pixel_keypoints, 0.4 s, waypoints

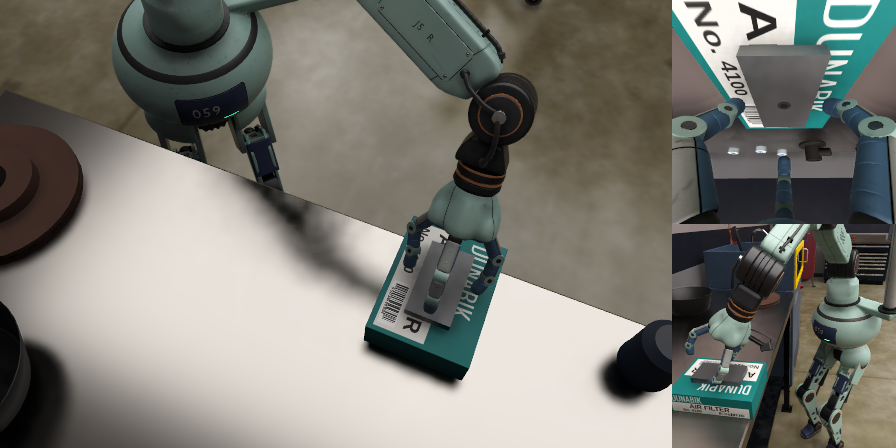R 143 80 792, -21 85 48, 61 49 -61, 97, tips 0 -57 147, 49 28 147, -49 28 147. Camera 811, 0 -52 -85

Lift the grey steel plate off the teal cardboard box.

R627486514570561514633635511t500501499i500500500m500500500
